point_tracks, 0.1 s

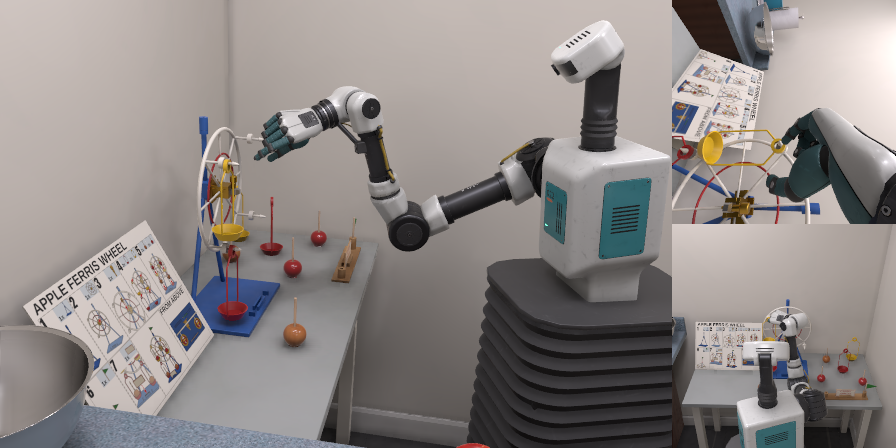R -151 -146 1383, -79 53 31, -34 5 -94, 30, tips 15 15 124, 15 78 126, 6 43 74, -10 40 66, -22 40 59. Base. Camera 738, 4 -94 -34
0: (308.2, 123.1, 1.346)
1: (270.3, 156.0, 1.406)
2: (260.1, 154.7, 1.359)
3: (0.015, 0.015, 0.124)
4: (0.015, 0.078, 0.126)
5: (0.006, 0.043, 0.074)
6: (-0.010, 0.040, 0.066)
7: (-0.022, 0.040, 0.059)
base: (0.000, 0.000, 0.000)

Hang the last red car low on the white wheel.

0: (312.9, 123.0, 1.392)
1: (279.6, 160.6, 1.449)
2: (267.1, 154.8, 1.405)
5: (0.006, 0.043, 0.073)
6: (-0.010, 0.041, 0.066)
7: (-0.021, 0.040, 0.059)
